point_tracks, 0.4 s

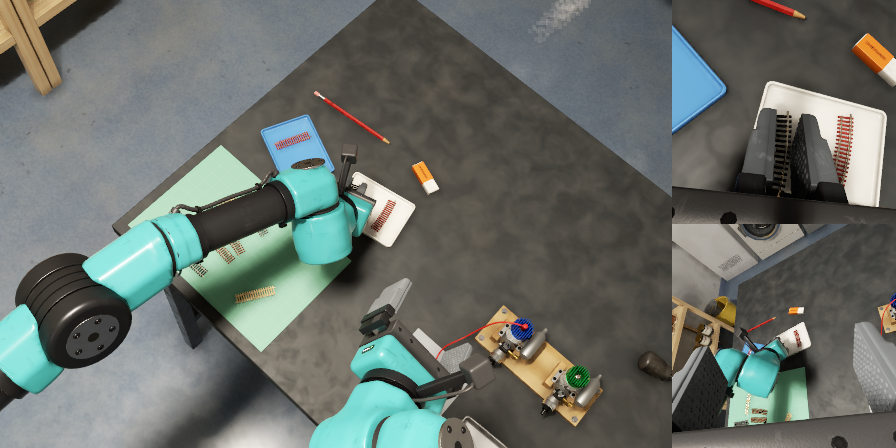R 100 114 861, 40 -57 71, 67 71 19, 94. L 29 -56 1311, 27 -37 89, 90 42 -9, 15. Camera 1234, 8 -39 -92
0: (386.6, 403.6, 0.775)
1: (391.0, 288.9, 0.850)
2: (457.4, 358.8, 0.871)
10: (333.1, 215.9, 1.204)
11: (361.2, 194.7, 1.309)
12: (342.8, 186.2, 1.313)

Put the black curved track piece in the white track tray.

0: (386.7, 403.6, 0.775)
1: (391.0, 288.9, 0.850)
2: (457.4, 358.8, 0.872)
10: (342.8, 214.8, 1.220)
11: (371.3, 192.7, 1.323)
12: (361.2, 187.0, 1.325)
